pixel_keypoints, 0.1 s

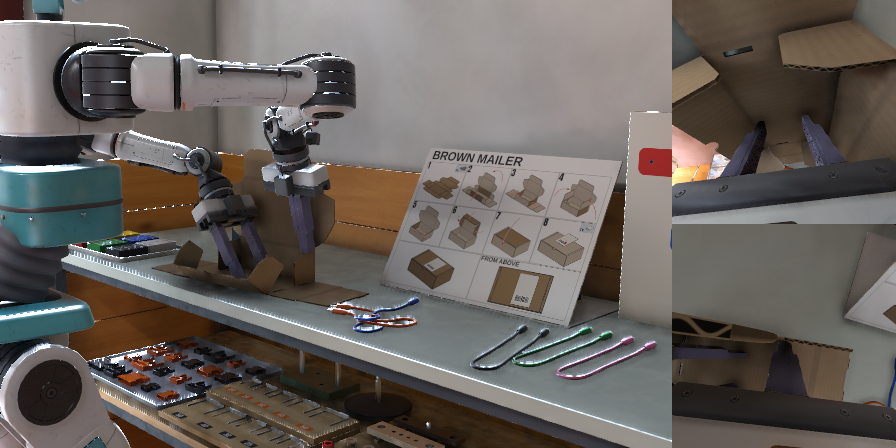R -57 42 1686, 15 92 37, 79 12 -60, 0. L -165 100 1704, 42 87 -26, 69 -12 72, 59. Base. Camera 393, 0 -99 -16

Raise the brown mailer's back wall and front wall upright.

R463454501468538501475540501 L391483499431556502395567497 B500500500
